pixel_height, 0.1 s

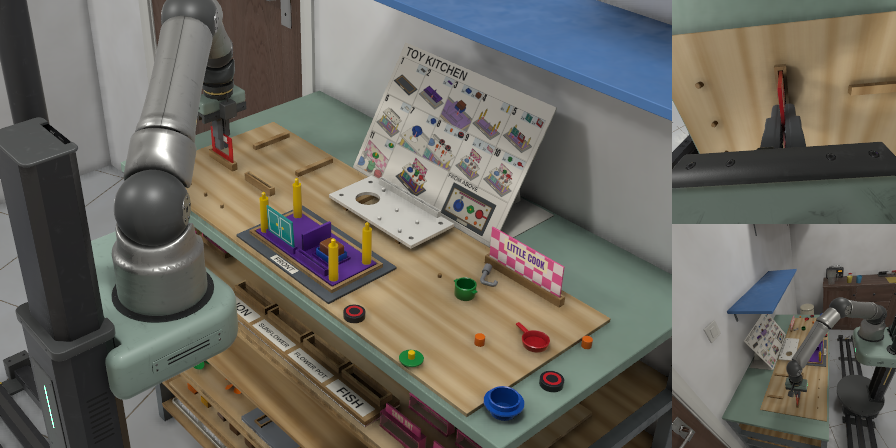R -257 1032 1908, 0 100 0, 77 0 64, 3. Base. Camera 1094, 0 55 84, 100 0 0

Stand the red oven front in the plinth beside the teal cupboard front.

R221130091500500500497 B500500500
